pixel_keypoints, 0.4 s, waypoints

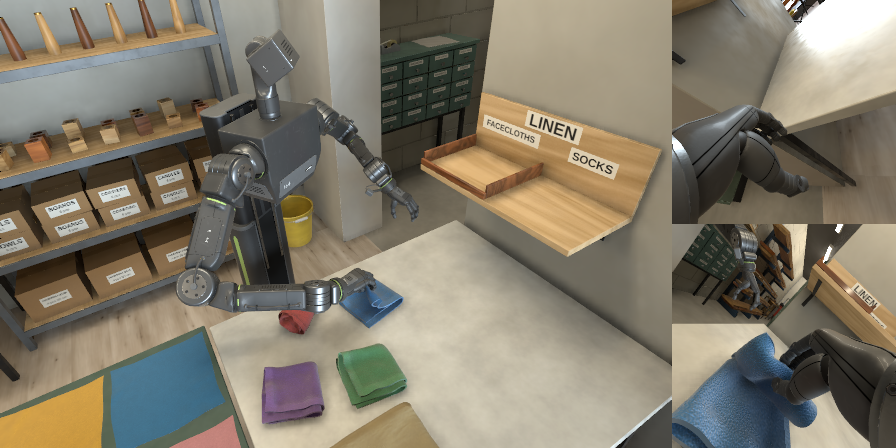R 81 183 1170, 45 47 76, 61 -79 13, 8, tips 13 32 102, 18 52 104, 3 53 105, -11 49 103, -23 50 91. L 250 -25 1484, 19 83 52, -83 -14 53, 59, tips 13 -3 104, 18 -76 105, 3 -75 105, -11 -76 102, -23 -77 91. Base. Camera 907, -8 -81 -58

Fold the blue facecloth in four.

R502589504520612505523603503t500503499i500497499m500499499r500500500 L563446500555486502577490498t500500500i500500500m500500500r500500500l500500500
